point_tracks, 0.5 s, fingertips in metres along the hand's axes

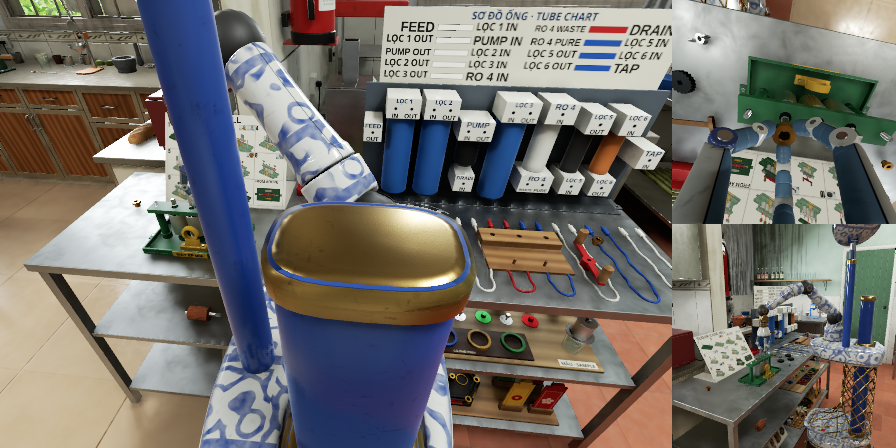R -347 -81 923, 1 81 59, -90 -25 36, 22, tips 0 -19 146, 17 9 146, -16 8 146. Base. Camera 649, 0 -80 -59
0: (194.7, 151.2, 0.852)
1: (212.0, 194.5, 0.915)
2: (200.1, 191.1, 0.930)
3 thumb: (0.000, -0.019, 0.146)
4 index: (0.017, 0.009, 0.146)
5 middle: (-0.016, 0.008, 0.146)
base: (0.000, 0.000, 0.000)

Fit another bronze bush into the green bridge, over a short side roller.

0: (196.4, 159.1, 0.864)
1: (211.2, 200.7, 0.930)
2: (203.7, 198.5, 0.939)
3 thumb: (0.000, -0.009, 0.141)
4 index: (0.005, 0.002, 0.140)
5 middle: (-0.004, 0.001, 0.139)
